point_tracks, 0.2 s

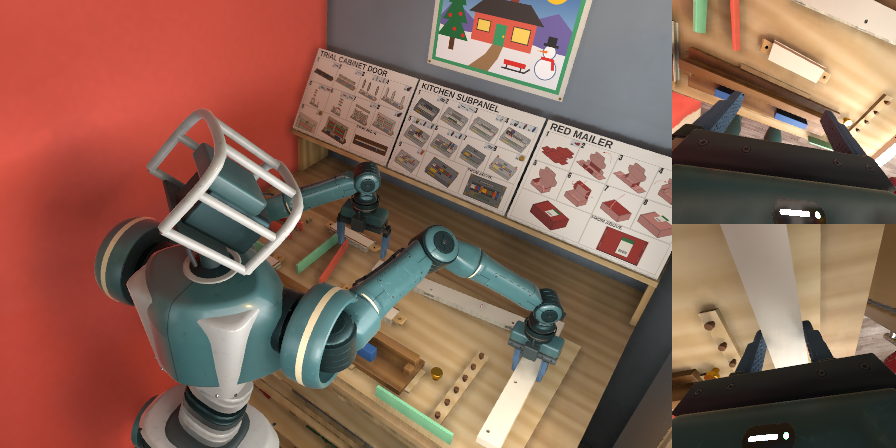R 464 354 1319, 0 83 56, 81 33 -48, 49. L 68 56 1417, -3 79 61, 89 29 -34, 110. Base. Camera 1154, 3 -80 -61
0: (537.1, 333.7, 1.252)
1: (512.7, 362.9, 1.335)
2: (540.9, 375.9, 1.302)
10: (363.8, 207.2, 1.345)
11: (384.2, 252.4, 1.395)
12: (338.8, 237.1, 1.440)
base: (0.000, 0.000, 0.000)

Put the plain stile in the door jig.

0: (541.7, 333.1, 1.231)
1: (522.9, 370.3, 1.298)
2: (548.6, 379.6, 1.266)
10: (363.7, 207.1, 1.345)
11: (384.1, 252.4, 1.395)
12: (338.7, 237.1, 1.440)
